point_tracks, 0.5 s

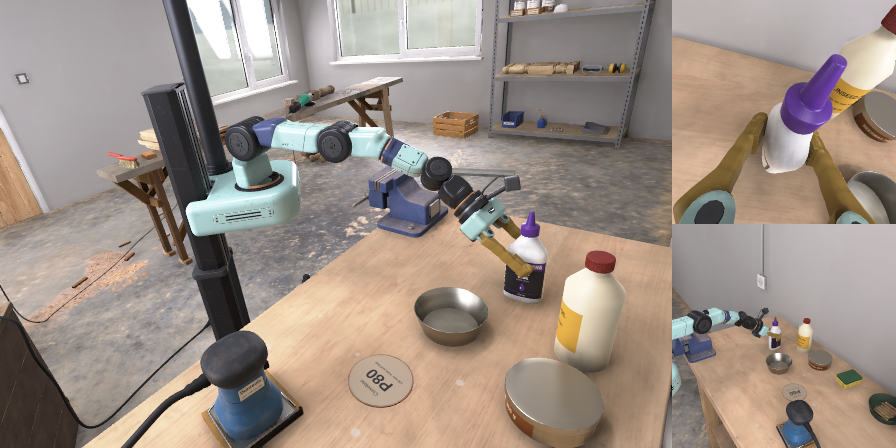R 338 64 718, 66 71 -25, -67 41 -62, 40. Camera 502, -12 -88 -46
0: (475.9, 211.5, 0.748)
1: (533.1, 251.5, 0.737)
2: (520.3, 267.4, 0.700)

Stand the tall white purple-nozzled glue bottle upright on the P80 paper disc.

0: (476.1, 202.2, 0.738)
1: (533.5, 243.3, 0.726)
2: (522.0, 257.3, 0.692)
